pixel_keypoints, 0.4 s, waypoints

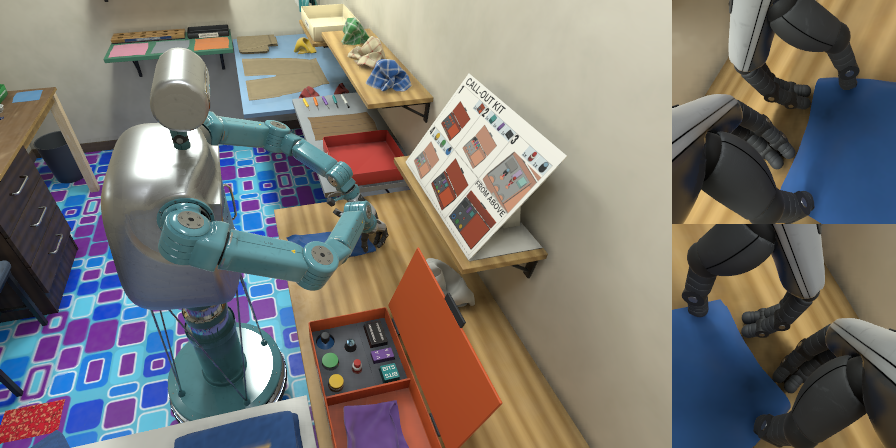R 120 73 1413, -7 78 62, 75 -37 55, 36, tips 15 22 124, 21 73 125, 4 72 125. L 90 17 1477, -9 73 68, -96 -24 14, 36, tips 15 -21 124, 21 -72 125, 4 -72 125. Base. Camera 1012, 0 -75 -66

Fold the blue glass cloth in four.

R539491503529537505539528501t500504500i500497499m500499500 L529467500520504500529508501t501485497i500510498m501505499 B500500500
